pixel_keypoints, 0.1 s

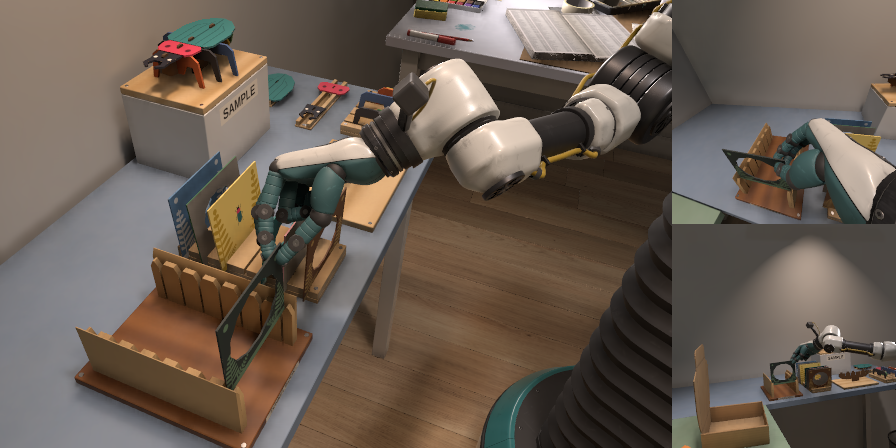R -58 27 559, -37 93 1, -90 -36 25, 0, tips 15 40 124, 23 53 125, 7 52 124, -10 43 56, -22 42 51. Base. Camera 540, 4 -76 -65

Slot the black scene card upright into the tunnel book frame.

R484406532453573531432560532t502515494i498492497m499494497r500500500l500500500 B500500500
